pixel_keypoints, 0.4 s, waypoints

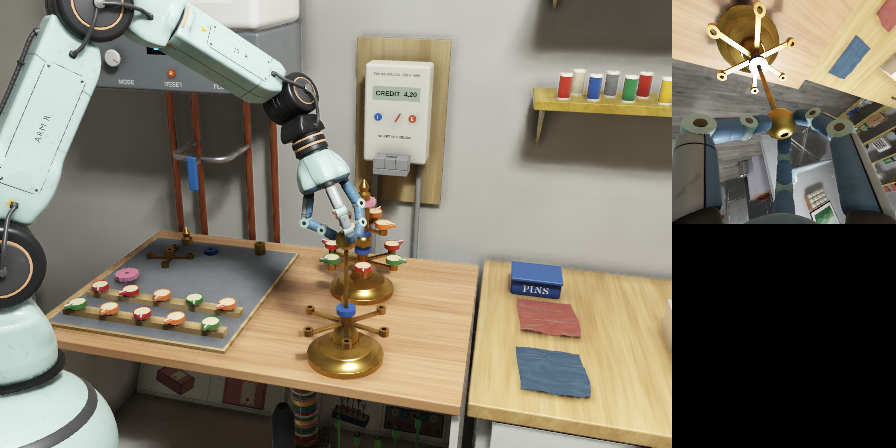R 19 18 1099, 39 92 3, 84 -34 -41, 29, tips 0 -23 134, 18 10 148, -20 12 148. Base. Camera 676, 0 -93 -38

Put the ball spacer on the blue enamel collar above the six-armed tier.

R483471523501569520518560525t500503499i490495497m509496497 B500500500
